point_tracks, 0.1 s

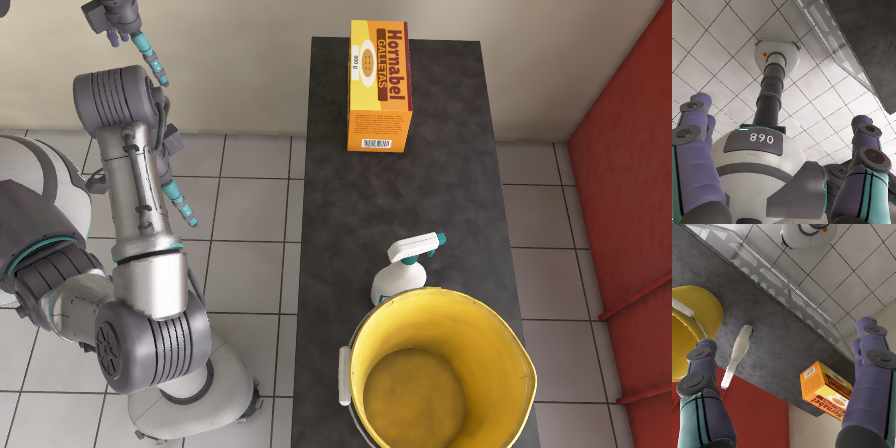R -207 -36 641, -2 45 89, -69 -65 31, 83, tips 0 -50 96, 8 49 97, -8 49 97. L -255 -216 679, -2 45 89, 70 65 -31, 83, tips 0 50 96, 8 -49 97, -8 -49 97. Camera 1077, 2 -45 -89
0: (135.0, 134.8, 0.534)
1: (192.0, 220.9, 0.625)
2: (142.1, 168.0, 0.657)
3: (0.000, -0.050, 0.096)
4: (0.008, 0.049, 0.097)
5: (-0.008, 0.049, 0.097)
10: (104.6, -23.6, 0.572)
11: (162.6, 79.2, 0.663)
12: (116.8, 35.9, 0.695)
13: (0.000, 0.050, 0.096)
14: (0.008, -0.049, 0.097)
15: (-0.008, -0.049, 0.097)

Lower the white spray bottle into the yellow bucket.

0: (142.5, 138.4, 0.539)
1: (199.4, 222.8, 0.630)
2: (150.2, 170.0, 0.663)
10: (105.1, -23.3, 0.573)
11: (163.0, 79.5, 0.663)
12: (117.1, 36.1, 0.696)
